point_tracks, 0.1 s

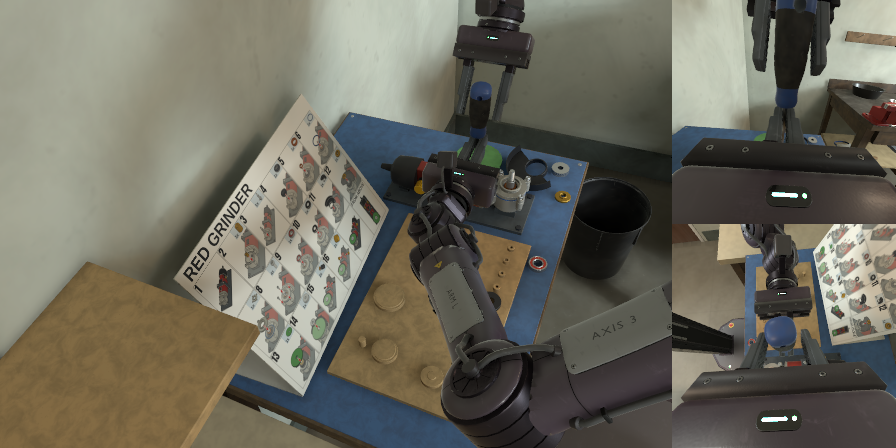R 226 -180 939, -17 96 22, -90 -25 36, 46. L 238 -138 996, 43 -71 55, 90 26 -36, 5. Base. Camera 898, -12 -65 -75
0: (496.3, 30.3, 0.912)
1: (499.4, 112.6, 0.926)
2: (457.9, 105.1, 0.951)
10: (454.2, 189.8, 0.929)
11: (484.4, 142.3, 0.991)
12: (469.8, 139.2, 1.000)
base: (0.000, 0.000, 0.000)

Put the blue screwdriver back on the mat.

0: (498.9, 36.1, 0.942)
1: (499.2, 112.0, 0.925)
2: (457.6, 104.3, 0.949)
10: (454.2, 190.1, 0.929)
11: (482.8, 142.1, 0.992)
12: (471.1, 139.6, 0.999)
